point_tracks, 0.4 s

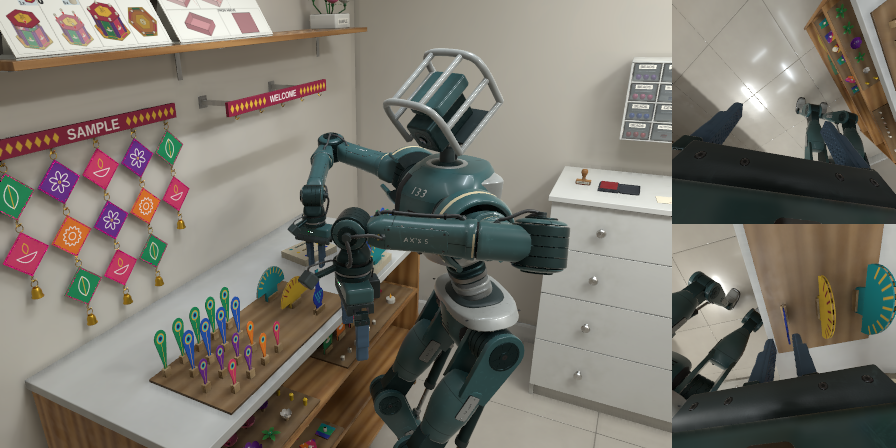R -57 113 1587, 4 93 37, -89 -14 44, 24. L 34 202 977, 3 93 37, -19 -36 91, 110. Base. Camera 1632, -3 -93 -37
0: (313.6, 223.7, 1.543)
1: (322.2, 262.4, 1.578)
2: (309.3, 259.9, 1.597)
10: (352.2, 274.7, 0.933)
11: (346.1, 314.8, 1.037)
12: (361.8, 353.9, 0.918)
base: (0.000, 0.000, 0.000)

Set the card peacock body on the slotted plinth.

0: (312.9, 226.5, 1.553)
1: (322.0, 265.0, 1.587)
2: (309.3, 262.6, 1.607)
10: (352.2, 274.7, 0.933)
11: (346.2, 314.8, 1.037)
12: (361.9, 353.9, 0.918)
